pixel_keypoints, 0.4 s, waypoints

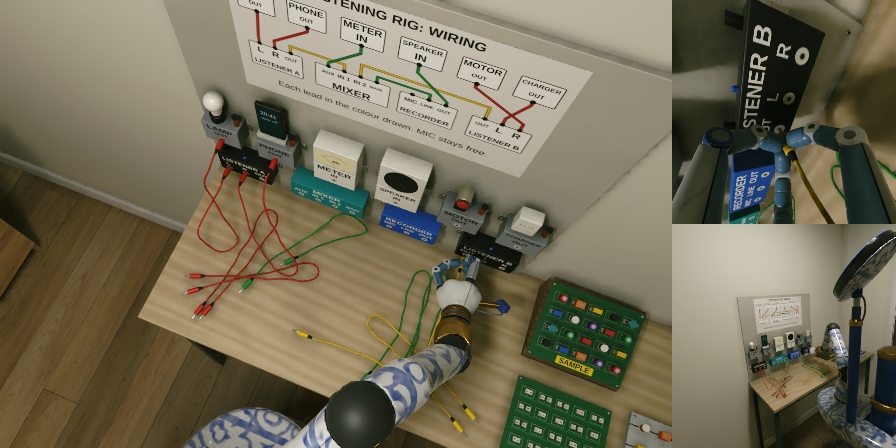R 281 83 1235, 25 -66 71, -40 60 69, 7, tips 0 -9 128, 12 5 131, -12 5 131. Base. Camera 1282, 1 -38 -93

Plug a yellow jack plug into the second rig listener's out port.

R620612503628548505623555501t500502499i489495492m511495492 B500500500
